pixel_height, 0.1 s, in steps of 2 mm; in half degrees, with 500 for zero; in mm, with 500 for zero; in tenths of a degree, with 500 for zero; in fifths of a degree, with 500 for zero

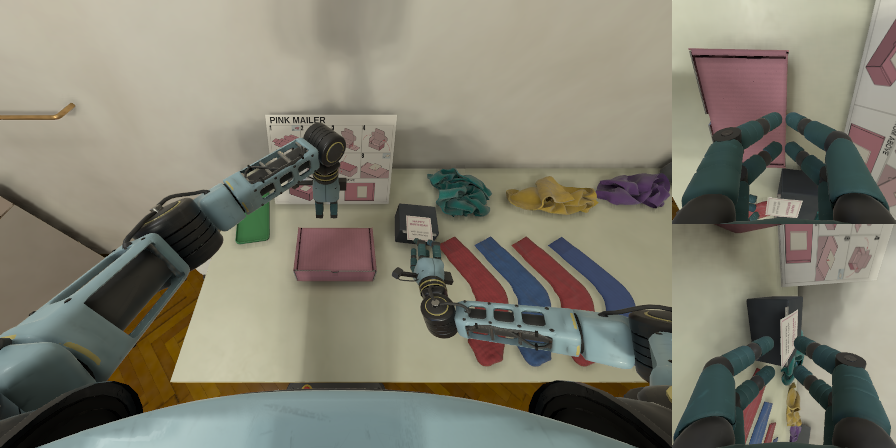R 244 594 339, 13 34 93, 4 -94 34, 20, tips 19 -18 131, 19 18 131, -19 18 131, -19 -18 131. L -25 525 416, 0 100 0, 0 0 100, 3, tips 18 9 131, 19 -10 131, -19 -10 131, -19 9 131. Base. Head 0 54. Camera 1466, 0 82 58, 100 0 0

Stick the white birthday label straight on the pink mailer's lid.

R419242431500500500501t500499500i500500500m500500500r500500500 L326211470500500500501t500500500i500500500m500500500r500500500 B500500500
